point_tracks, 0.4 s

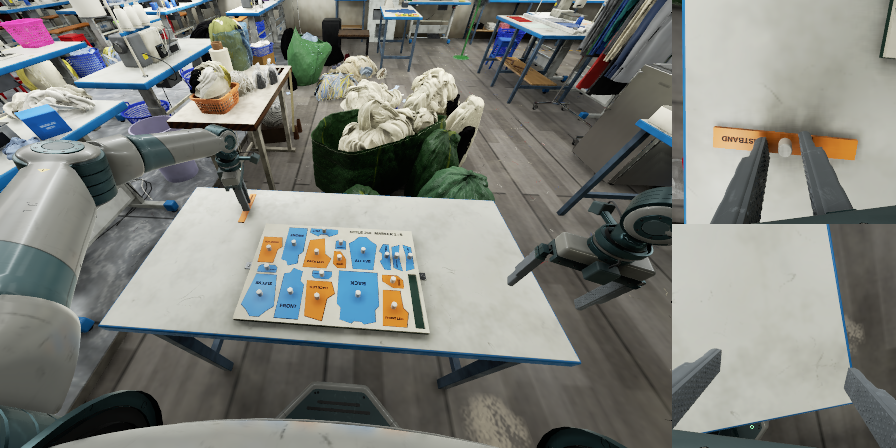R 490 157 546, 0 65 76, 91 32 -28, 128. L -333 -75 869, 0 66 76, 17 74 -65, 32. Base. Head 4 49. Camera 626, 0 -66 -75
0: (586.2, 263.2, 0.455)
1: (509.3, 277.9, 0.566)
2: (582.6, 303.2, 0.525)
10: (234.8, 177.0, 0.778)
11: (244.8, 207.8, 0.852)
12: (245.9, 198.2, 0.885)
base: (0.000, 0.000, 0.000)
head: (0.067, 0.850)

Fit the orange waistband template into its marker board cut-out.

0: (586.2, 263.1, 0.455)
1: (509.3, 277.9, 0.567)
2: (582.6, 303.2, 0.525)
10: (234.5, 176.0, 0.775)
11: (244.8, 204.0, 0.860)
12: (245.3, 200.3, 0.872)
head: (0.065, 0.850)
